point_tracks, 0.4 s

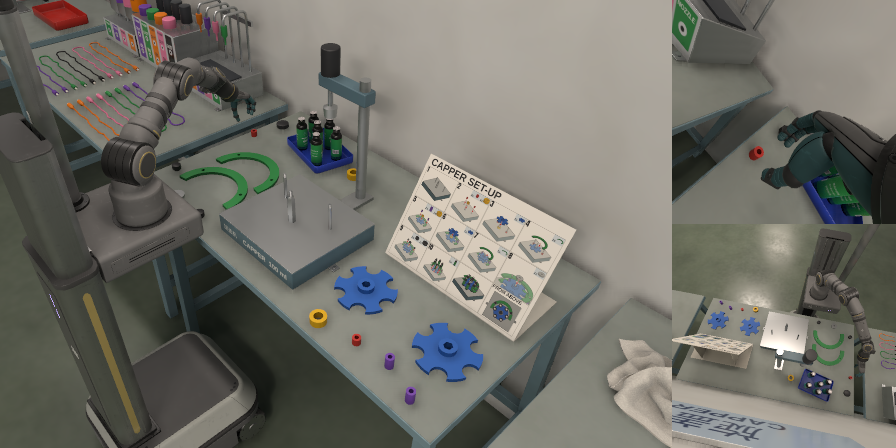R -321 -378 2010, 4 74 68, 64 -54 55, 43, tips 13 13 105, 20 68 105, 5 68 105. Base. Camera 1082, 1 -77 -63
0: (237.4, 83.1, 1.929)
1: (236.2, 118.2, 1.993)
2: (249.3, 110.3, 2.027)
3: (0.013, 0.013, 0.105)
4: (0.020, 0.068, 0.105)
5: (0.005, 0.068, 0.105)
base: (0.000, 0.000, 0.000)

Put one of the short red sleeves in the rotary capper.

0: (246.7, 91.6, 1.979)
1: (247.4, 124.2, 2.049)
2: (256.4, 118.1, 2.075)
3: (0.014, 0.026, 0.102)
4: (0.020, 0.060, 0.105)
5: (0.005, 0.060, 0.104)
